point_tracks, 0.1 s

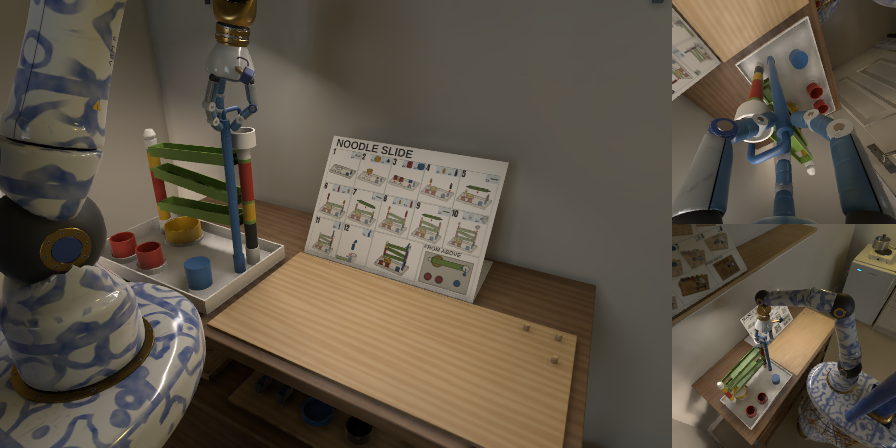R -218 -200 863, -20 85 48, -98 -18 -10, 20, tips 0 -18 145, 15 8 146, -16 9 146. Base. Camera 554, 0 -90 -44
0: (229.5, 58.6, 0.805)
1: (234.2, 123.6, 0.865)
2: (213.9, 119.5, 0.861)
3: (0.000, -0.018, 0.145)
4: (0.015, 0.008, 0.146)
5: (-0.016, 0.009, 0.146)
base: (0.000, 0.000, 0.000)

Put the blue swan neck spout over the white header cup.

0: (229.5, 58.5, 0.805)
1: (235.7, 123.8, 0.865)
2: (212.2, 119.2, 0.860)
3: (0.000, -0.021, 0.145)
4: (0.018, 0.010, 0.146)
5: (-0.019, 0.011, 0.146)
